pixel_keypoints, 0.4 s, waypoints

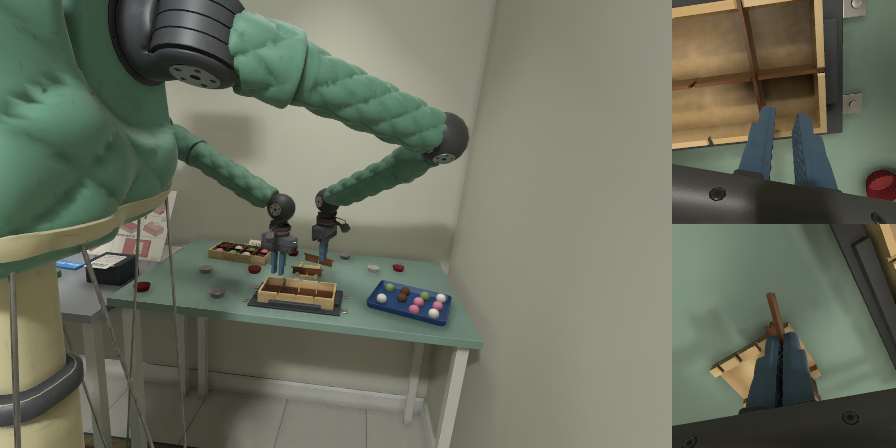R -48 119 1305, -10 96 28, -40 22 -89, 2. L -190 151 1182, -9 97 23, -91 -18 38, 16. Base. Camera 541, 9 -96 -26

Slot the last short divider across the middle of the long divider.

R497510445494560445491560454 L444508545440556550445560541 B500500500
